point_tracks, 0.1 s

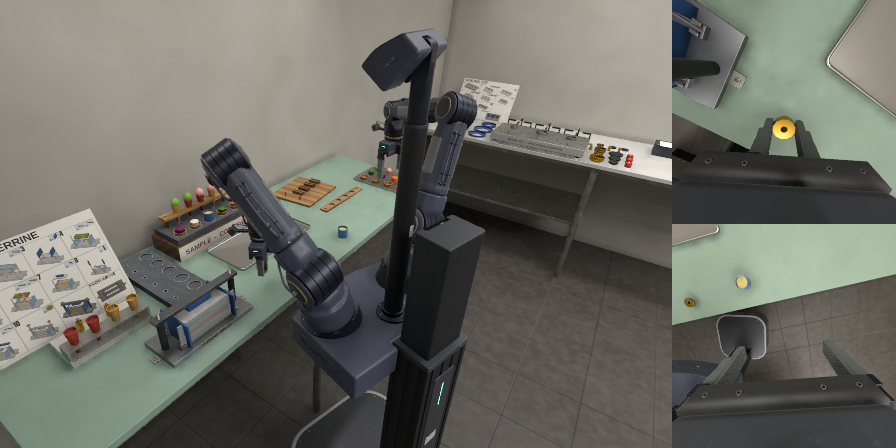R 202 -200 1549, -3 87 50, 67 -35 65, 110. L -241 148 1365, -2 86 50, 13 -50 86, 30. Base. Camera 888, 3 -86 -50
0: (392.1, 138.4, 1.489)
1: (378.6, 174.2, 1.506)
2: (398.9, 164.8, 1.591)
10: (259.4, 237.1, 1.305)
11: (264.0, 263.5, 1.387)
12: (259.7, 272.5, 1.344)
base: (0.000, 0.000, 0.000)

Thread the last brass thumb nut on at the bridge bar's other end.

0: (392.0, 147.3, 1.498)
1: (380.7, 183.6, 1.511)
2: (396.5, 172.2, 1.606)
10: (254.2, 229.7, 1.269)
11: (257.6, 259.9, 1.338)
12: (256.5, 263.6, 1.320)
